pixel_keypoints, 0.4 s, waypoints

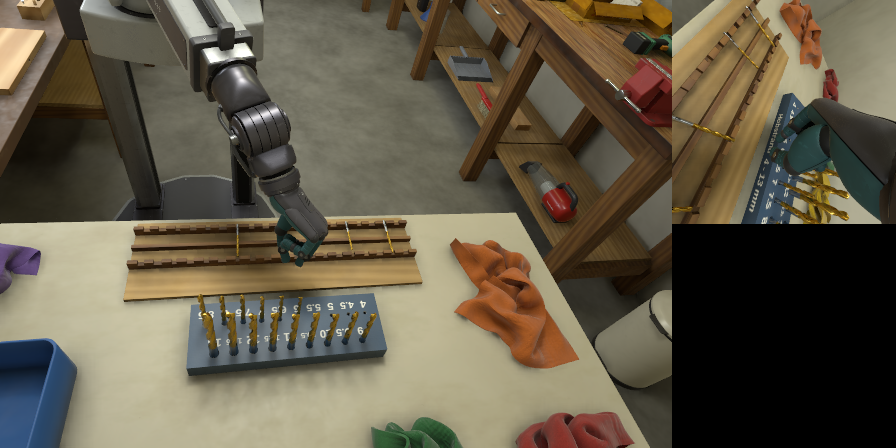R -76 61 707, -35 85 40, 94 34 11, 0, tips 20 37 122, 21 62 123, 6 29 74, -9 26 81, -17 28 71. Base. Camera 1468, 15 -64 -75

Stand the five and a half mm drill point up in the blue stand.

R463460497444532539455535541t501500500i500501500m500500500r500500500l500500500 B500500500
